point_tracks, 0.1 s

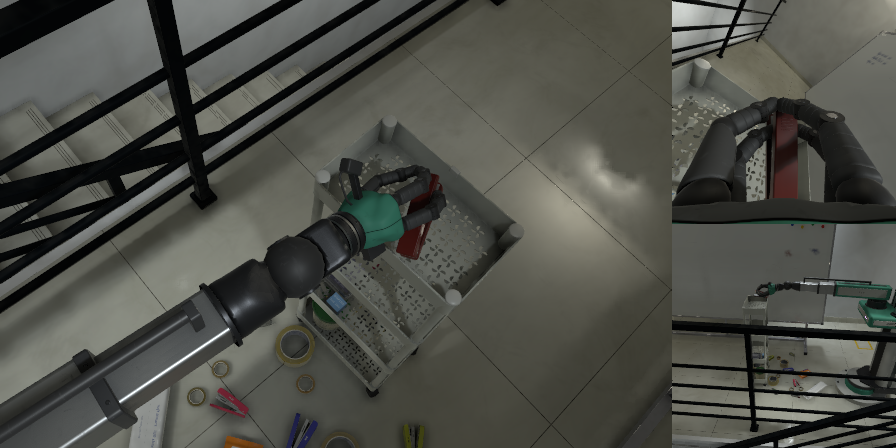R 123 -57 843, 70 -44 56, 66 13 -74, 0, tips 19 -11 145, 18 -1 142, -18 18 145, -18 -16 146. Camera 1631, 10 -42 -90
0: (364.3, 219.9, 0.777)
1: (415.9, 182.4, 0.851)
2: (426.7, 183.5, 0.836)
3: (0.019, -0.011, 0.145)
4: (0.018, -0.001, 0.142)
5: (-0.018, 0.018, 0.145)
6: (-0.018, -0.016, 0.146)

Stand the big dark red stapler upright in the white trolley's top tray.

0: (378.8, 201.9, 0.803)
1: (422.6, 170.3, 0.886)
2: (433.8, 171.2, 0.872)
3: (0.019, 0.002, 0.139)
4: (0.018, -0.013, 0.135)
5: (-0.018, -0.003, 0.137)
6: (-0.018, 0.004, 0.136)
